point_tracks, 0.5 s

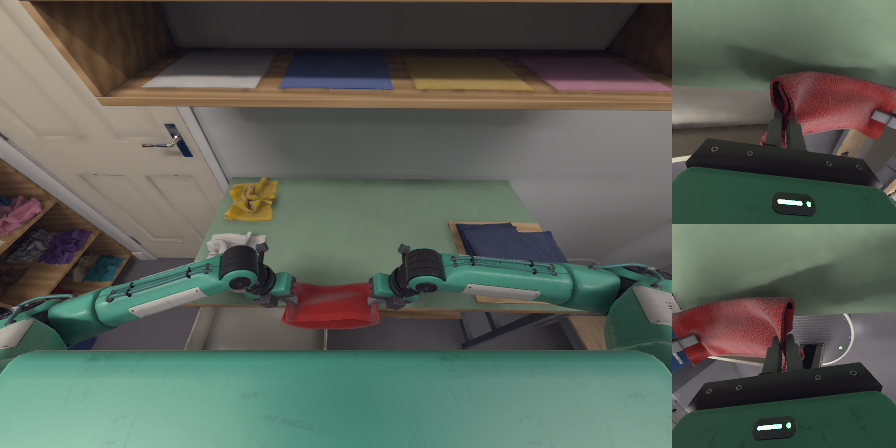R 105 212 618, -37 56 74, 93 24 28, 7. L -124 210 620, 37 58 73, 93 -21 -30, 8. Base. Head 0 52. Camera 1525, 0 -61 -79
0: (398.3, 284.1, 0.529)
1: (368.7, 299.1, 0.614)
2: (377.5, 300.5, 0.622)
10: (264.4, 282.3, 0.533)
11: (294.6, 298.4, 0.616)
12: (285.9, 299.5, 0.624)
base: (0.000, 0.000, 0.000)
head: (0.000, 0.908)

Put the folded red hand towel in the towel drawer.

0: (399.7, 311.9, 0.509)
1: (369.2, 323.7, 0.594)
2: (377.5, 324.7, 0.601)
10: (260.4, 309.8, 0.513)
11: (291.7, 322.8, 0.596)
12: (283.9, 323.5, 0.604)
